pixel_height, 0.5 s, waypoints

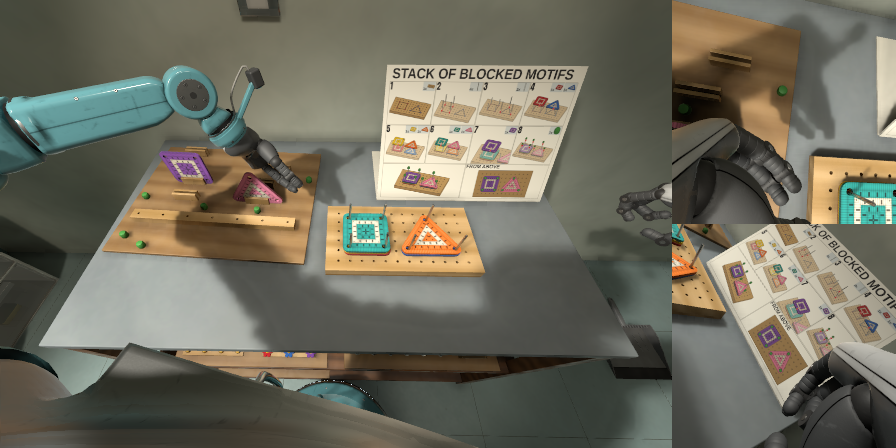R 552 400 273, -7 99 10, -50 -12 86, 9, tips 18 30 107, 18 64 107, 7 43 74. L -82 379 365, 75 50 -43, 21 -80 -56, 22, tips 14 -28 125, 24 -65 125, 7 -65 125. Base. Head 14 55. Camera 522, 0 82 57, 100 0 0

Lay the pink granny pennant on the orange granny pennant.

R631226121500500500501t500500500i500500500m500500500 L247165152563522500499t500500500i500500500m500500500 B500500500 E500500
